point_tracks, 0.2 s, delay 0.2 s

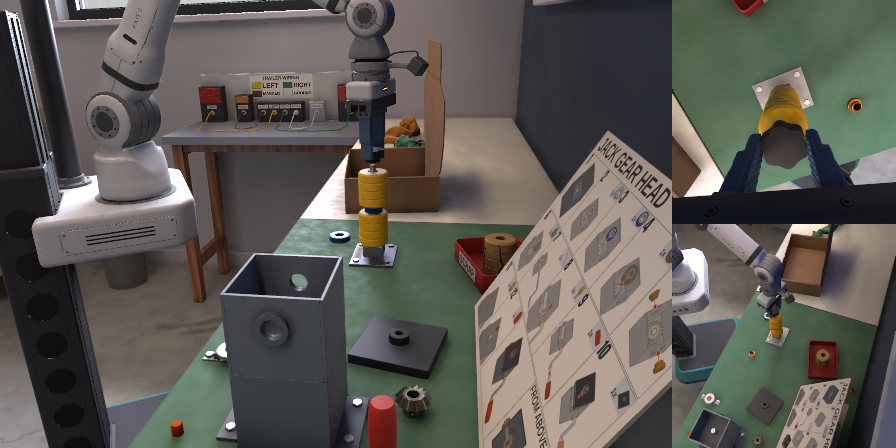R 66 -132 983, 4 94 34, -46 32 -83, 39. Camera 421, -4 -94 -34
0: (370.6, 79.3, 0.942)
1: (378.4, 145.4, 1.007)
2: (365.1, 152.3, 0.958)

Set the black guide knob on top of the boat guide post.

0: (370.7, 86.7, 0.946)
1: (374.4, 154.3, 0.995)
2: (369.8, 156.8, 0.978)
